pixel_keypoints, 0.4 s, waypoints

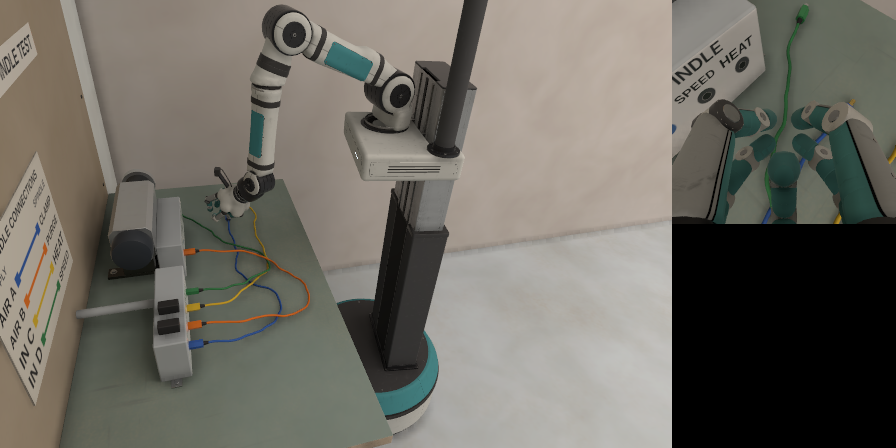R -378 -39 1448, -64 32 70, 76 39 52, 25, tips 0 -24 147, 23 -7 147, 10 13 147, 12 -17 93, -16 -5 146. Base. Camera 904, 7 -83 -56

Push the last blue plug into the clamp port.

R396459531384469550392479538t500500500i500500500m499500500r500500501l500500500 B500500500
